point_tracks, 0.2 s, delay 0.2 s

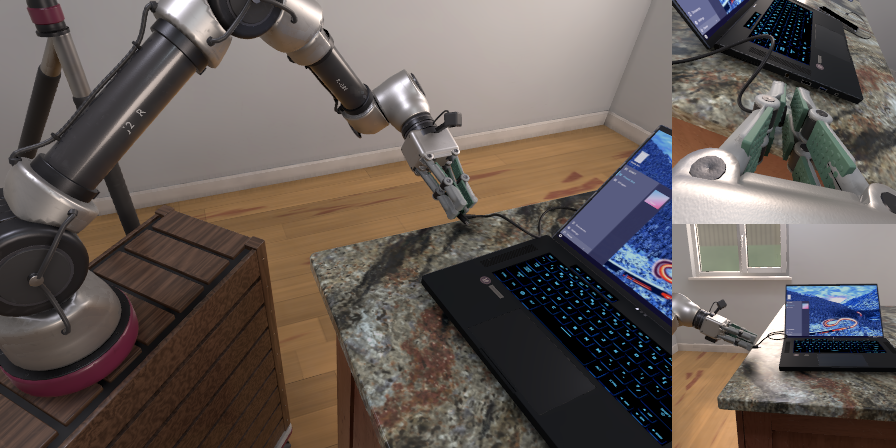R 211 -37 775, 35 85 -39, -91 22 -36, 9. Camera 505, -1 -78 -63
0: (427.8, 146.8, 0.821)
1: (464.9, 200.0, 0.780)
2: (451.2, 203.4, 0.770)

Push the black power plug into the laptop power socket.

0: (433.5, 155.4, 0.812)
1: (469.6, 210.1, 0.769)
2: (460.2, 212.4, 0.762)
